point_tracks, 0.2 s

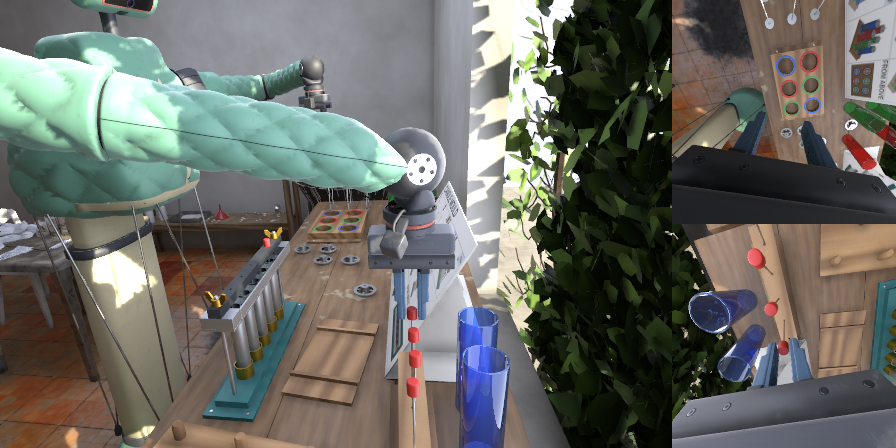R 107 121 567, 8 94 32, -98 2 18, 17. L -68 -340 1442, 8 94 32, 85 11 -52, 50. Camera 510, -7 -94 -32
0: (409.2, 228.7, 0.528)
1: (424.0, 308.1, 0.563)
2: (397.5, 307.6, 0.570)
10: (313.1, 94.2, 1.403)
11: (324.3, 128.9, 1.423)
12: (308.3, 129.1, 1.460)

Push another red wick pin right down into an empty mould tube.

0: (409.3, 229.0, 0.528)
1: (418.2, 308.3, 0.565)
2: (403.5, 308.1, 0.568)
